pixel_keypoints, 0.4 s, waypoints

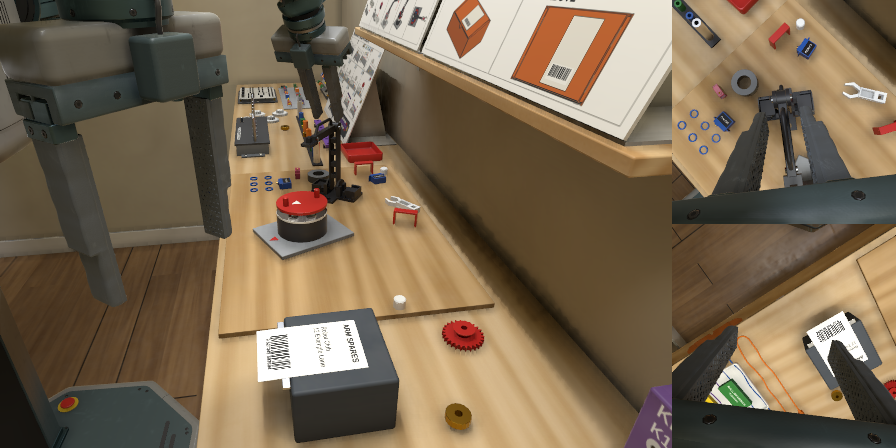R -131 20 358, 0 88 48, 51 -41 76, 97. L -16 -219 896, 19 63 75, 90 20 -39, 34. Camera 433, 0 -88 -47

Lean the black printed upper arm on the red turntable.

R300305501 L484295557508372553485367552
